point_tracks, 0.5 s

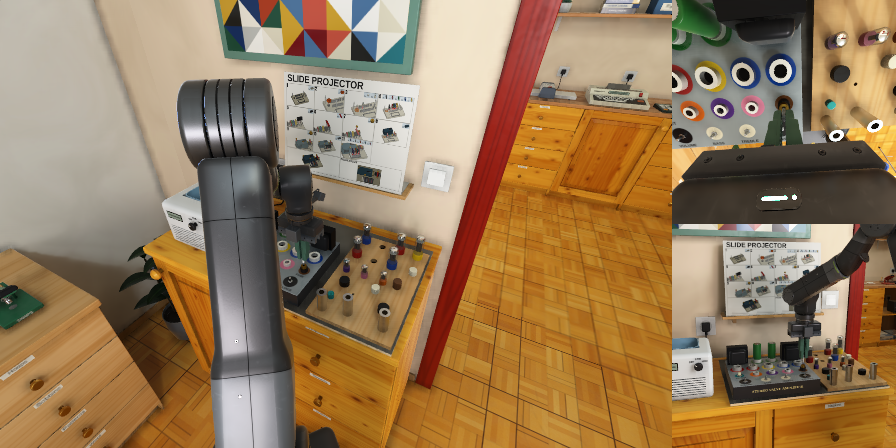R -90 84 865, 0 81 58, 89 26 -37, 5. Base. Camera 689, 0 -81 -58
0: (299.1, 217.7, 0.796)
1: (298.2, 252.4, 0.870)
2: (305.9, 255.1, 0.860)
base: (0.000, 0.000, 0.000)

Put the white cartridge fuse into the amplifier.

0: (299.5, 220.8, 0.801)
1: (299.3, 255.3, 0.875)
2: (305.5, 257.5, 0.867)
